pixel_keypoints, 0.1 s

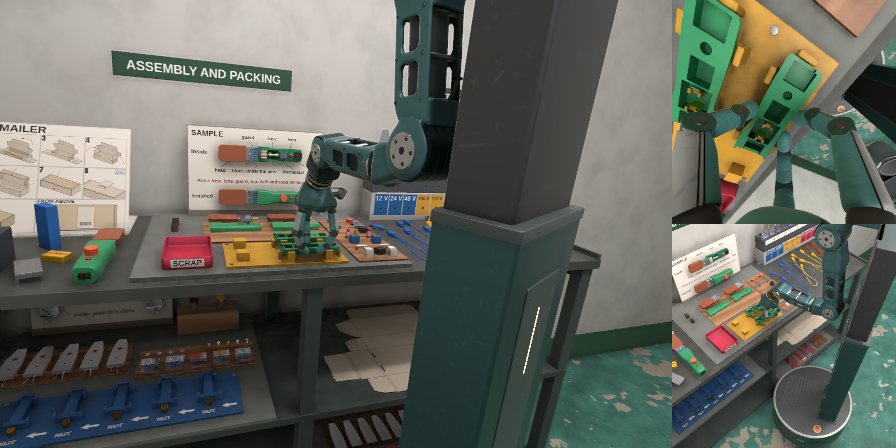R -57 53 940, -10 96 26, 33 28 -90, 38, tips 0 -43 152, 17 10 152, -17 10 152. Base. Camera 357, 8 -96 -27

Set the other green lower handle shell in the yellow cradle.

R479458500472528493477537508t500506499i495497498m500500500 B500500500
